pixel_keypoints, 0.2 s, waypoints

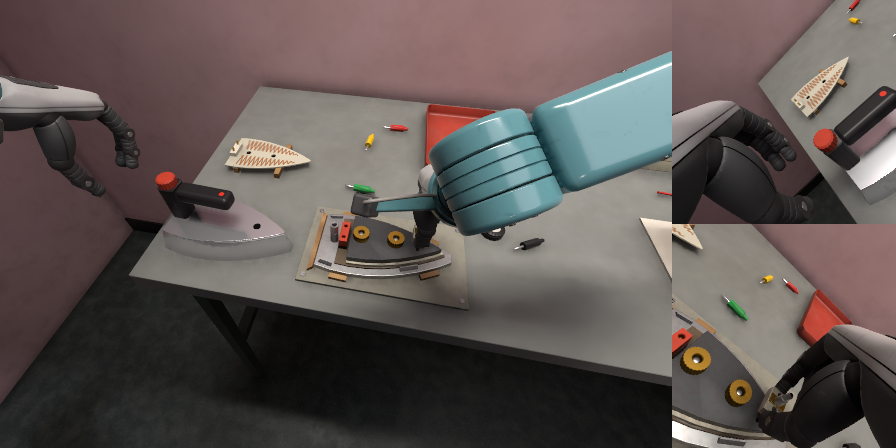R 117 10 436, 0 64 77, 24 -75 62, 10, tips 15 30 124, 16 65 125, 6 43 71. L -286 -66 402, 0 63 77, -25 75 -61, 38, tips 15 -20 125, 24 -73 126, 7 -74 126. Base. Camera 1206, 0 -63 -77

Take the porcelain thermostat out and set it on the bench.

R608357510584477515586461501t501515496i502487496m500500498 L208280497t500500500i500500500m501500500 B500500500
